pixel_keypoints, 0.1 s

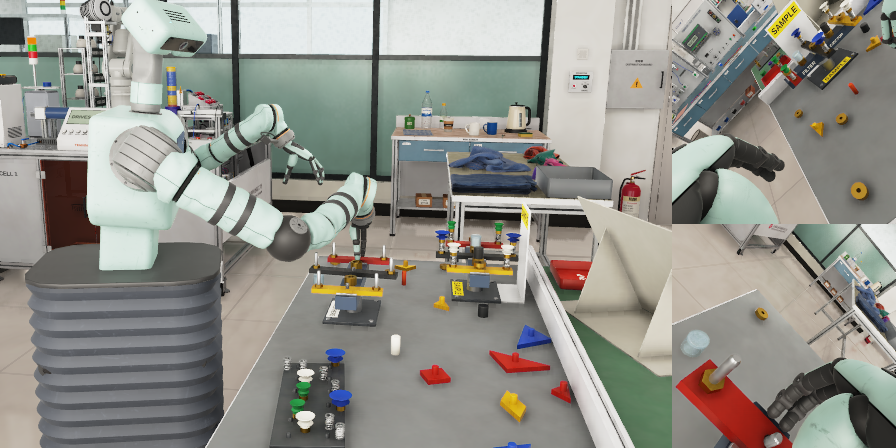R 55 75 1744, 0 97 23, 17 -23 96, 28, tips 12 17 105, 20 57 105, 5 58 105. L -95 -121 2009, -1 97 23, -100 -2 4, 81, tips 13 10 103, 18 -89 104, 3 -90 105. Base. Camera 1382, 1 -97 -23

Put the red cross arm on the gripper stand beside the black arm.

R522464498520541492524530503t501489500i500513500m500513500 L466372500 B500500500
